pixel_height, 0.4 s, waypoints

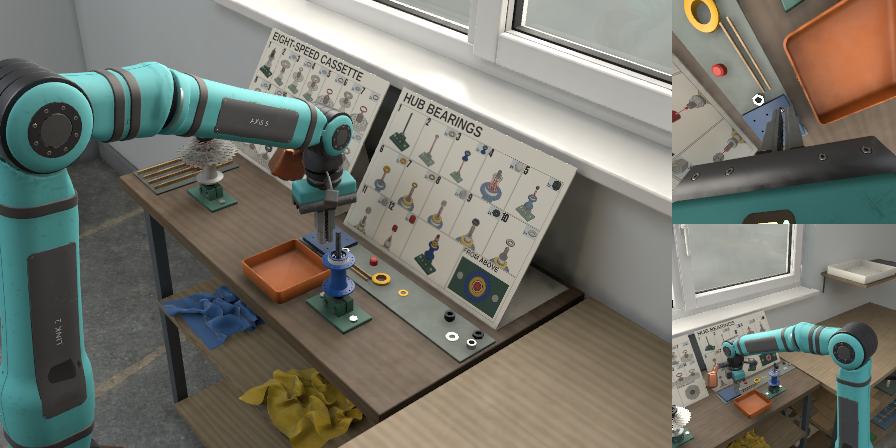R -23 827 1249, 0 100 0, -92 0 -39, 5. Camera 873, 0 54 84, 100 0 0

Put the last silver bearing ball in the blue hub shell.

R317225111499424500501
